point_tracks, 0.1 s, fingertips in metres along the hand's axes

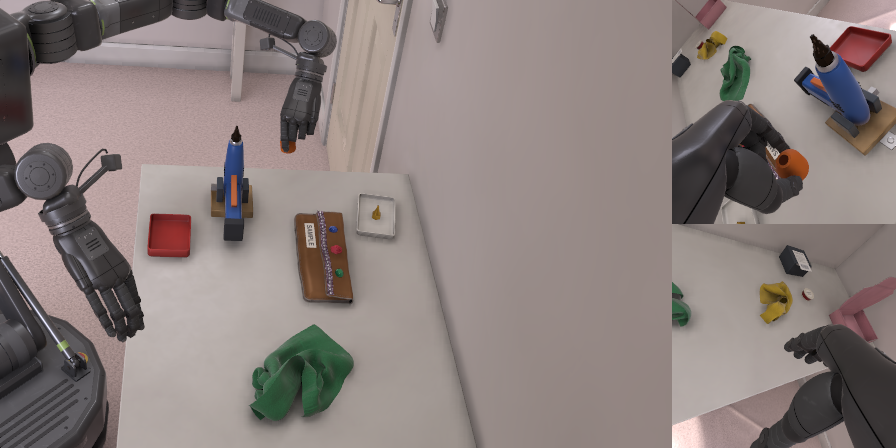R -334 117 1336, -13 74 66, 77 50 -40, 96, tips 15 -12 123, 21 106 124, 4 106 125, -13 107 122, -28 104 102. L -100 -177 1936, -14 74 66, 20 -63 75, 14, tips 15 -27 124, 15 -67 125, 6 -45 63, -10 -43 56, -22 -42 51. Base. Camera 1316, 13 -74 -66
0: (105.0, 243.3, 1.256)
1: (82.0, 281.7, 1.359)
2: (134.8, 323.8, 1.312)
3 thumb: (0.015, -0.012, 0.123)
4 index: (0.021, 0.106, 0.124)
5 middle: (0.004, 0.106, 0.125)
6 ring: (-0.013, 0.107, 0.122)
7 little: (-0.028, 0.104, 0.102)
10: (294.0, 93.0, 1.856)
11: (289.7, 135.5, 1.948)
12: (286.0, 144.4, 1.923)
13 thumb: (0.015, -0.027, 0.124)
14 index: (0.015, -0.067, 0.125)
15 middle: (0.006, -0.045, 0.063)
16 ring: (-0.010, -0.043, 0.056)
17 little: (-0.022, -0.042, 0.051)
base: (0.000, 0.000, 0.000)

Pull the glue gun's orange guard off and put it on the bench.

0: (105.1, 243.4, 1.256)
1: (82.2, 281.8, 1.359)
2: (134.9, 323.9, 1.313)
10: (293.9, 116.6, 1.899)
11: (289.3, 158.9, 1.986)
12: (287.1, 164.2, 1.971)
13 thumb: (0.020, -0.069, 0.103)
14 index: (0.024, -0.023, 0.101)
